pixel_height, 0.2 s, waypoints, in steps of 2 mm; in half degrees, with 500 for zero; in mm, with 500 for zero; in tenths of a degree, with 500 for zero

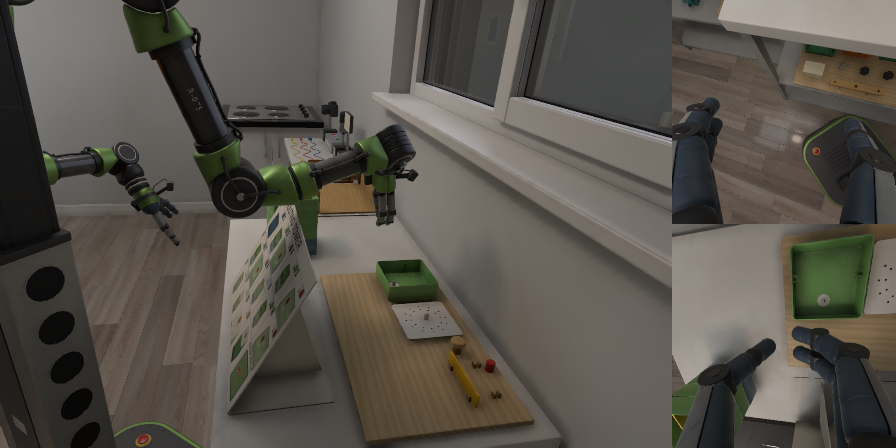R 138 440 1032, 7 98 17, 21 15 -97, 17, tips 0 -17 146, 12 17 147, -12 17 146. L -457 565 1184, 42 84 34, 36 19 -91, 126, tips 0 75 145, 12 -74 147, -12 -74 147. Base. Camera 1513, 2 41 91, 100 -5 0

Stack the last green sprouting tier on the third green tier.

R400235523491501504499t500500500i500499500m500500501 B500500500
